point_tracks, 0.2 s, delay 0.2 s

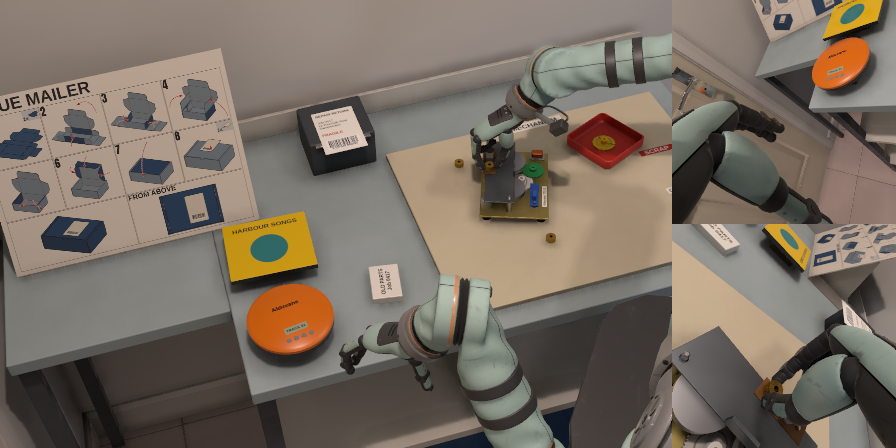R 262 -103 1687, 8 70 71, -100 6 6, 3, tips 12 29 104, 14 52 106, 5 37 58. L 67 187 1251, 8 70 71, 91 23 -33, 81, tips 13 10 103, 18 -89 104, 3 -89 105. Base. Camera 1222, -8 -70 -71
0: (491.4, 107.4, 1.601)
1: (496.2, 162.1, 1.686)
2: (482.8, 163.0, 1.687)
3: (0.012, 0.029, 0.104)
4: (0.014, 0.052, 0.106)
5: (0.005, 0.037, 0.058)
10: (383.9, 311.5, 1.166)
11: (426.2, 383.3, 1.234)
12: (351.6, 360.9, 1.268)
13: (0.013, 0.010, 0.103)
14: (0.018, -0.089, 0.104)
15: (0.003, -0.089, 0.105)
base: (0.000, 0.000, 0.000)

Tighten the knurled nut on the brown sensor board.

0: (491.3, 107.1, 1.601)
1: (493.7, 164.7, 1.681)
2: (484.0, 159.9, 1.691)
3: (0.014, 0.038, 0.101)
4: (0.015, 0.040, 0.101)
5: (0.005, 0.037, 0.055)
10: (384.0, 311.2, 1.165)
11: (426.2, 383.0, 1.234)
12: (351.6, 360.5, 1.268)
base: (0.000, 0.000, -0.001)
